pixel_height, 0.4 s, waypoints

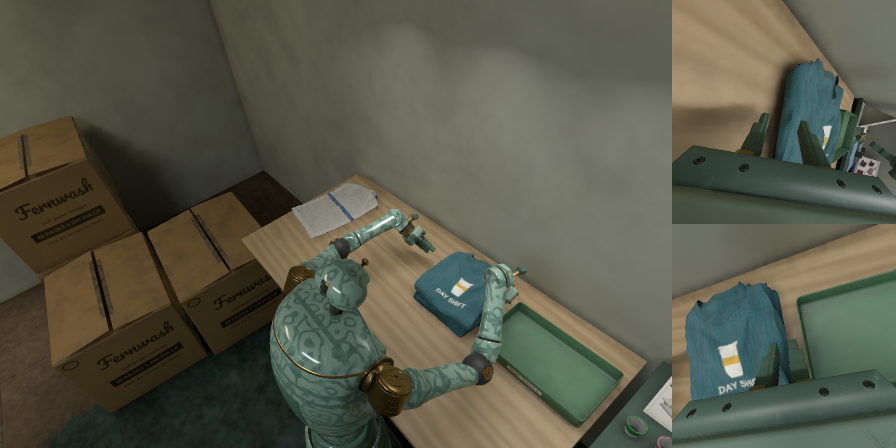R 422 1250 909, 27 90 35, 59 13 -79, 14. L 221 1343 1247, 66 68 -33, 43 -70 -57, 40. Base. Camera 1428, -10 67 74, 99 14 0

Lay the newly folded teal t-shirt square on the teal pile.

R500293176500500500500 L429249084500499499506 B500500500
